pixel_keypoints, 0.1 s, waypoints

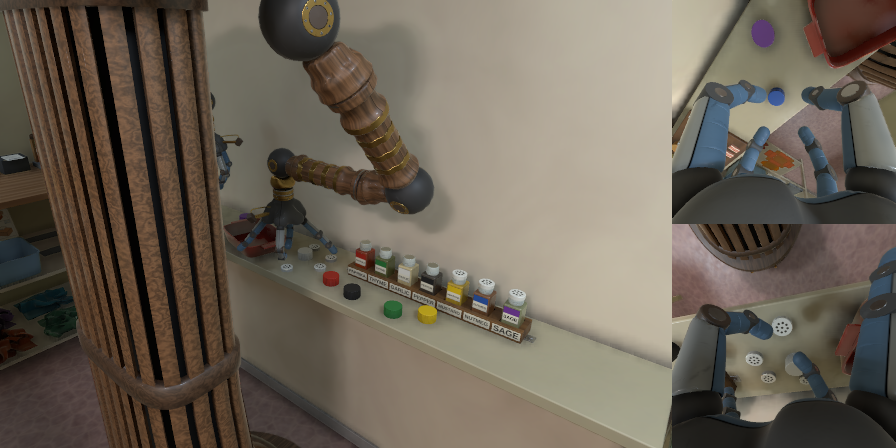R -152 89 1384, 0 92 39, 9 -39 92, 47, tips 0 -34 163, 140 0 163, 0 33 163, -146 0 157. L -446 -151 1639, 0 92 39, 77 25 -59, 75, tips 0 47 179, 47 0 179, 0 -47 179, -47 0 179. Base. Camera 1531, 1 -92 -39

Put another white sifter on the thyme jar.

R448490501447554498452537504t500501499i506500494m500500499r500500500 L372387500t500500500i500500500m500500500r500500500 B500500500
